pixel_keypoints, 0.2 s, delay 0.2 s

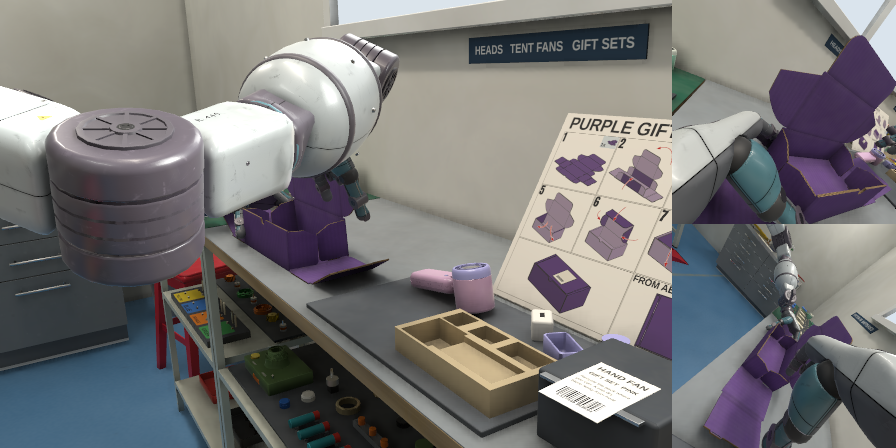R 10 -40 1028, 23 87 44, -50 -29 82, 67, tips 21 -3 153, 21 114 155, 8 55 93. L -131 4 1314, 42 64 -64, -90 20 -39, 119, tips 24 18 150, 31 -130 153, 8 -124 155. Base. Camera 368, -6 -96 -26

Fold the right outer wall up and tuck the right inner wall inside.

R510371479517485495498462473t500518500i500482500m500500500 L419452500409513502466495498t492480503i500525505m500513501 B500500500
